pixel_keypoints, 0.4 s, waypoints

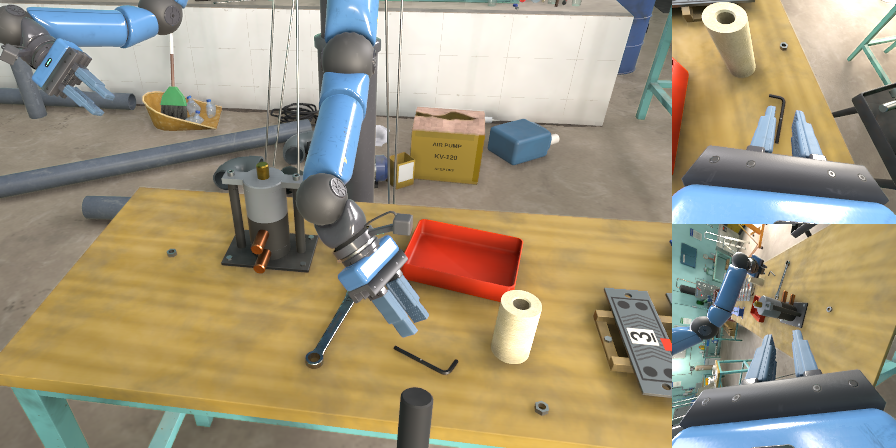R -438 -227 1006, 76 65 -7, -63 76 17, 26. L 112 143 803, 59 80 8, -57 49 -66, 26. Base. Camera 662, -2 -81 -58

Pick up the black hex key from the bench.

R221271511 L527565520566674519580646518 B500500500
